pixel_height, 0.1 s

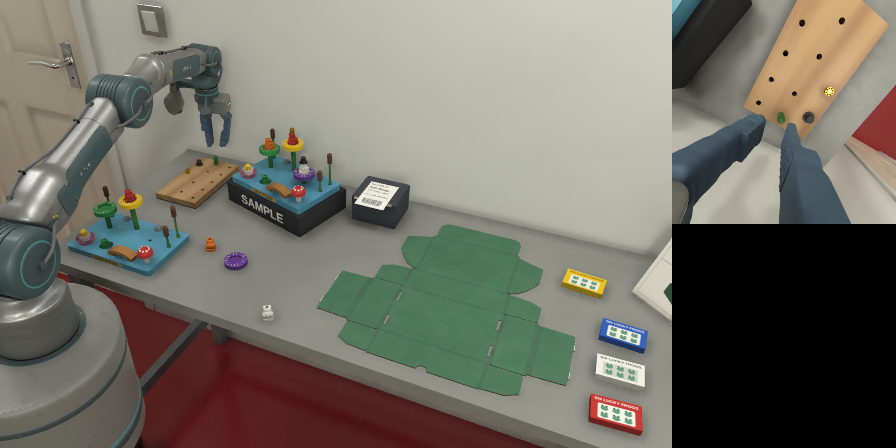R -361 806 1565, -4 100 6, -98 -5 18, 25. Base. Camera 901, 0 57 82, 100 1 0

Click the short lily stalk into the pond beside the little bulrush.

R211142091500500500500 B500500500
